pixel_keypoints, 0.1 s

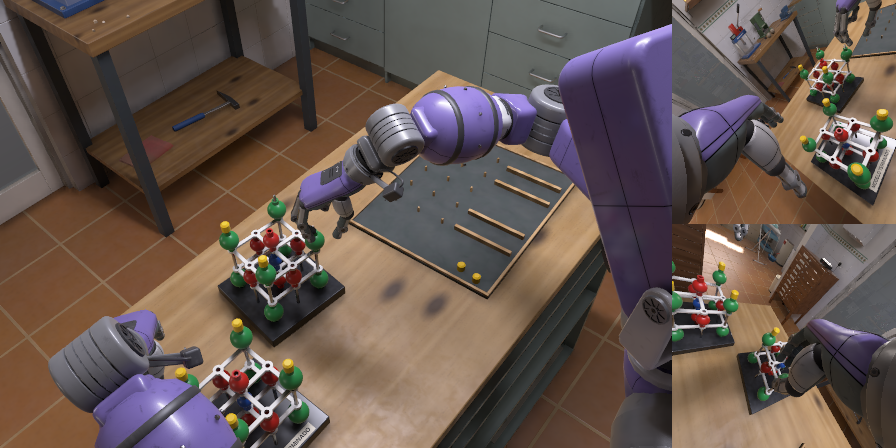R -20 13 1024, 0 68 73, -100 -2 2, 27, tips 15 26 124, 24 68 126, 7 68 126, -10 41 66. L -231 191 802, 6 68 73, 30 68 -67, 96, tips 15 12 123, 21 -106 124, 4 -106 125, -13 -107 122. Base. Camera 978, -6 -68 -73

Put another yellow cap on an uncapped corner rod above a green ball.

R514436527526511526501515522t500500501m500500500r500500500 L296639500328776500319664500
